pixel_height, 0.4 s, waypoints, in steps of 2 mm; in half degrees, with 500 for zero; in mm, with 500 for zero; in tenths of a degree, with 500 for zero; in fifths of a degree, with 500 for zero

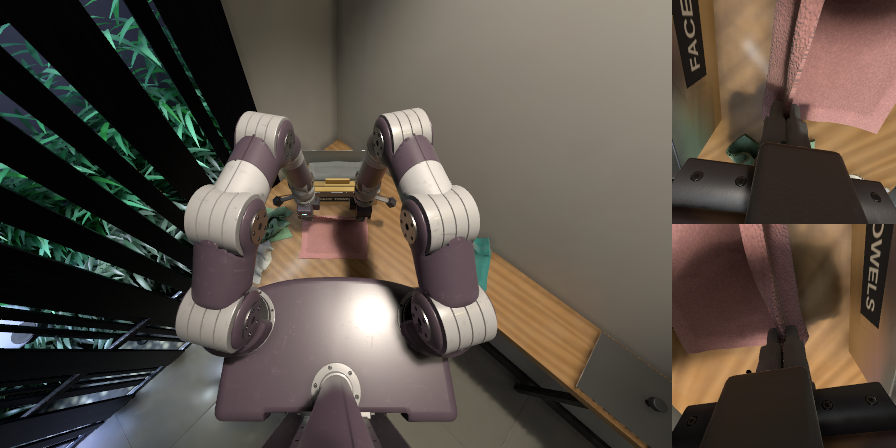R 91 804 438, 0 100 1, 2 -1 100, 6. L -99 805 439, 1 100 1, -2 1 -100, 5. Base. Head 0 63. Camera 1662, 0 89 45, 100 0 0

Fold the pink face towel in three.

R360224420499499499501 L308224419499499501499 B501500500 E505499
